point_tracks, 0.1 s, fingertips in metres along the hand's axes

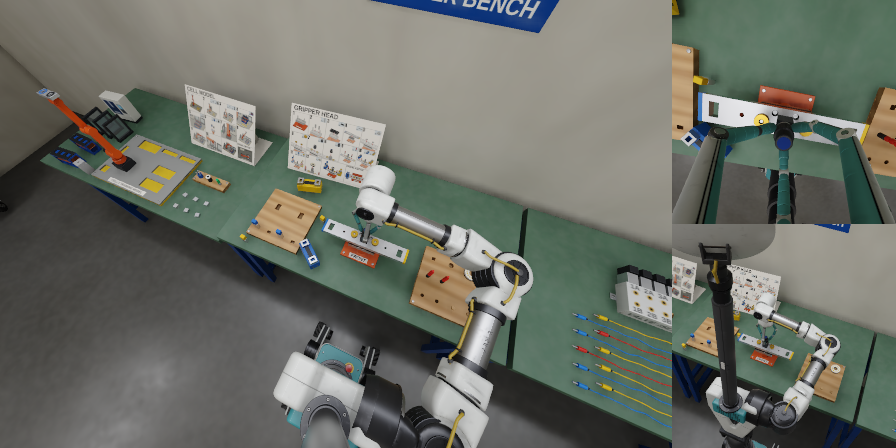R 109 33 907, 0 47 88, 73 60 -32, 26, tips 0 -19 200, 17 10 199, -17 10 199. Base. Camera 973, 0 -47 -88
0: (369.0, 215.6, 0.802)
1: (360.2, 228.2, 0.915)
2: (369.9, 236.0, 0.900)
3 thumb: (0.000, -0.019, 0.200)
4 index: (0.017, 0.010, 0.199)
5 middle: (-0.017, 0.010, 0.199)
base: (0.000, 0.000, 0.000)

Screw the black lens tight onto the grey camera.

0: (369.1, 215.6, 0.801)
1: (362.1, 229.2, 0.913)
2: (368.0, 235.0, 0.902)
3 thumb: (0.000, -0.009, 0.197)
4 index: (0.007, 0.003, 0.196)
5 middle: (-0.005, 0.003, 0.195)
